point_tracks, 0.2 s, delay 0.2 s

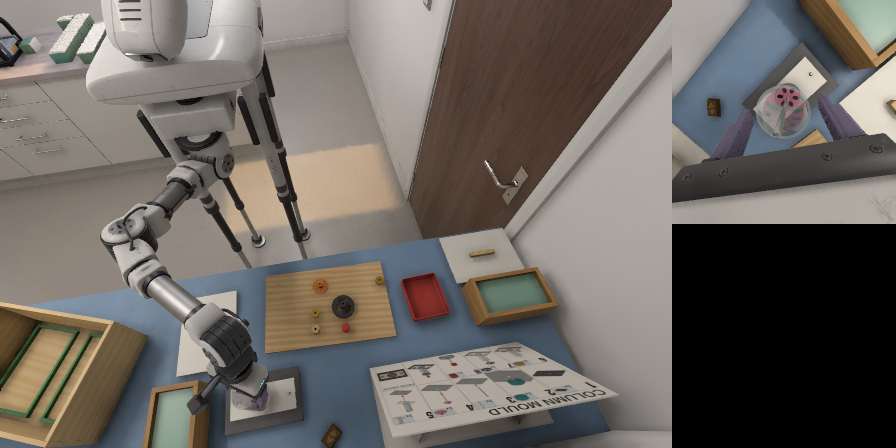R -199 368 673, -6 75 65, -93 -28 25, 80. Base. Camera 932, -5 -55 -83
0: (235.3, 366.8, 0.594)
1: (263.7, 401.0, 0.661)
2: (224.8, 382.0, 0.685)
base: (0.000, 0.000, 0.000)

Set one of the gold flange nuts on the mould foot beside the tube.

0: (241.5, 339.6, 0.586)
1: (264.5, 372.8, 0.657)
2: (238.6, 366.8, 0.666)
